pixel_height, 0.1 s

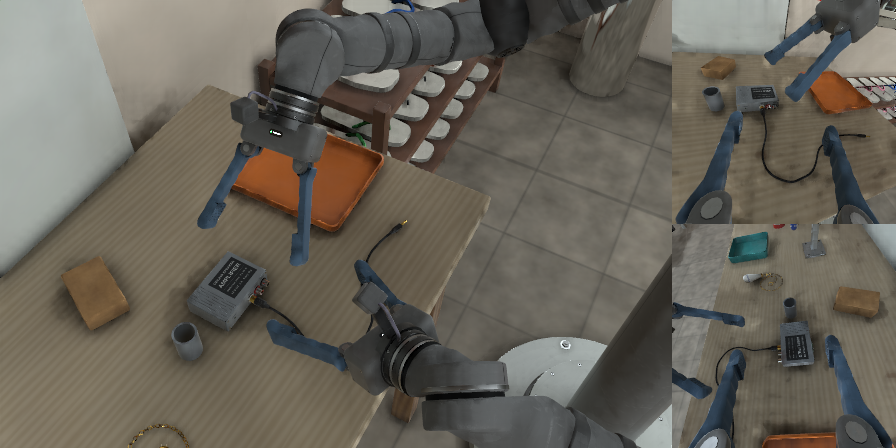R -110 670 508, -31 70 -64, -89 2 45, 124. L -19 698 428, -57 44 69, 77 0 63, 124. Camera 764, 0 78 62, 100 0 0

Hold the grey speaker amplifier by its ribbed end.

R226262076501507502500 L321301065500500500500
